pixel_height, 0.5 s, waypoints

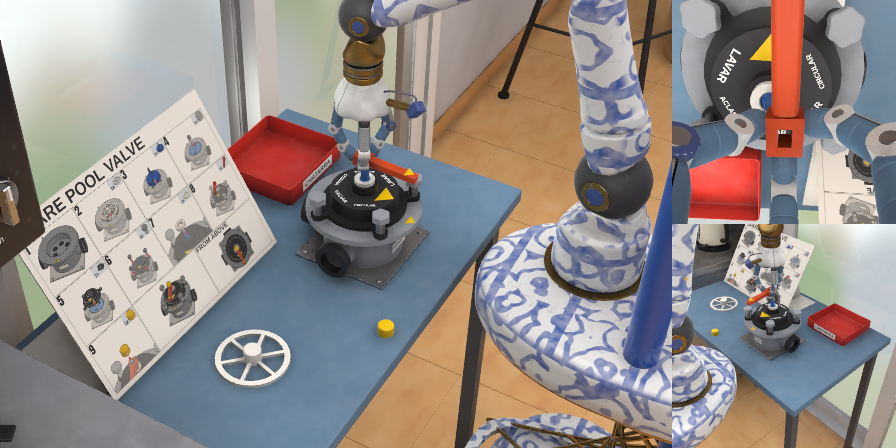R 40 996 1351, 0 100 1, -84 1 -54, 21, tips 0 -19 146, 17 11 146, -14 8 146. Base. Camera 1195, 0 64 76, 100 0 0

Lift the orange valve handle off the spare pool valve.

R335209183500442500485t500507497i490494495m508495496 B500500500
